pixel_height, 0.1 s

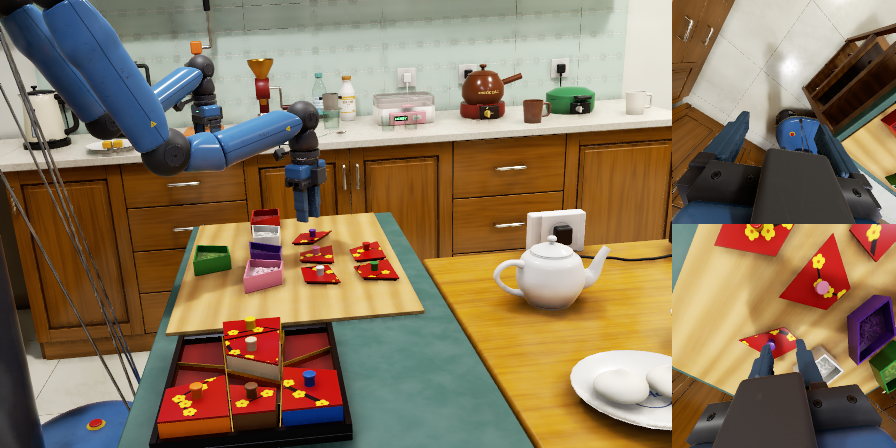R -87 450 1488, 0 100 -1, -56 -1 -83, 34. L -385 364 1918, 0 100 0, 57 0 -82, 94. Base. Camera 531, -2 31 95, 100 5 0

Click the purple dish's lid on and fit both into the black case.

R310215071501500500500 L208146168 B500500500
